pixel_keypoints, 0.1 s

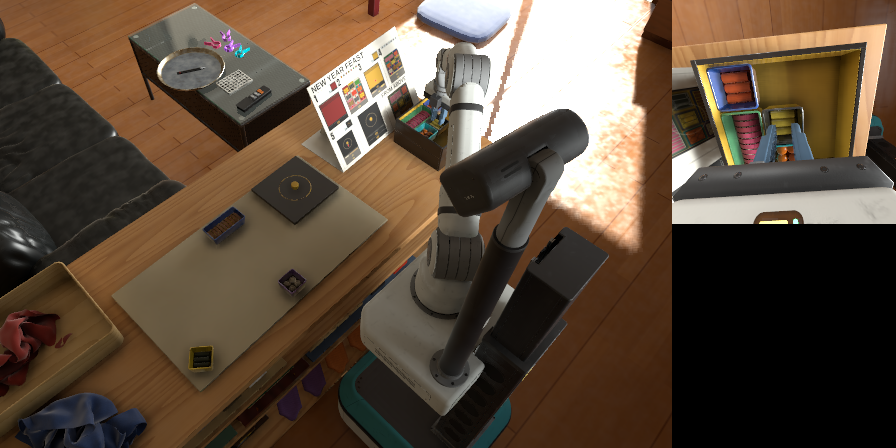R 331 -343 1732, 0 58 81, 71 58 -41, 21. Base. Camera 1308, 0 -59 -81

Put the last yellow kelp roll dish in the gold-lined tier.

R606287478595327479605336480
